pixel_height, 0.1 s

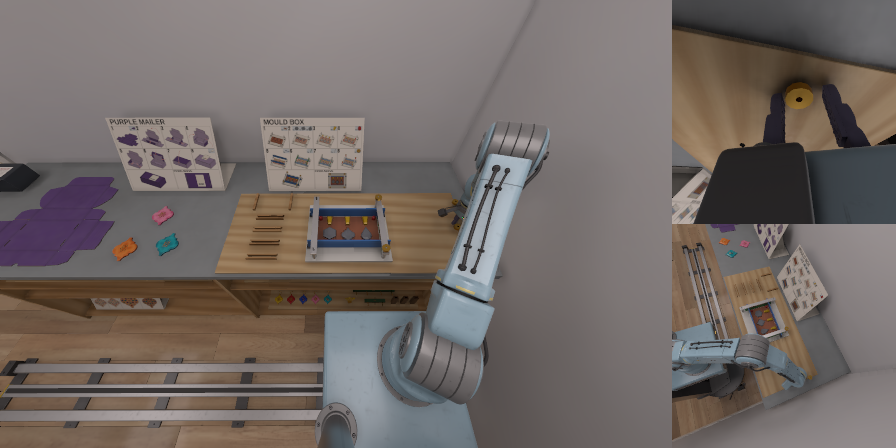R 473 713 524, 0 100 0, 40 0 -92, 38. Base. Head 0 54. Camera 741, 0 81 59, 100 0 0

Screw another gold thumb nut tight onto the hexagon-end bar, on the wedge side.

R455222026500500500500 B500500500
